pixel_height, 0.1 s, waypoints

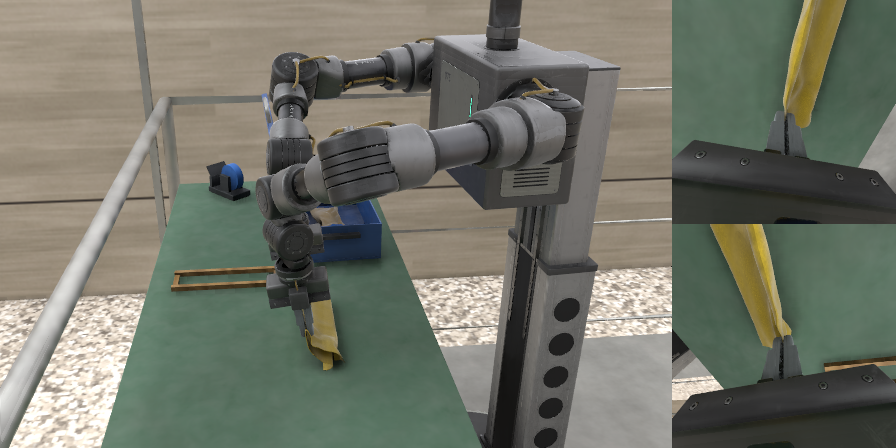R -70 709 1271, 14 99 8, -99 14 -6, 2. L -56 710 1085, 14 99 9, 99 -14 7, 2. Base. Camera 786, 0 41 91, 100 0 0

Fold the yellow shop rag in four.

R292287058500500499501 L294337057500500496499 B501500500
